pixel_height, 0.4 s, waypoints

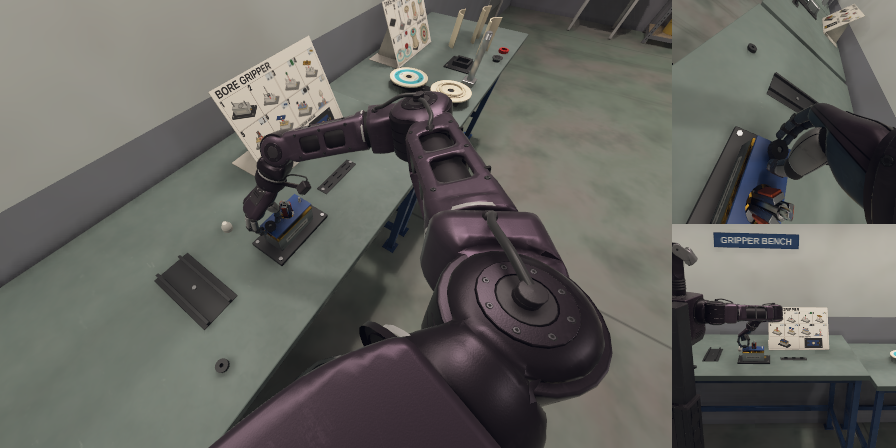R -163 518 347, 8 99 7, -78 11 -62, 29, tips 12 18 105, 20 60 106, 5 60 106, -8 34 55, -18 32 49. Base. Camera 618, 0 83 56, 100 0 0

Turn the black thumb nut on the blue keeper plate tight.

R268224099500477500479t500502500i500490500m500491500r500500500l500500499 B500500500
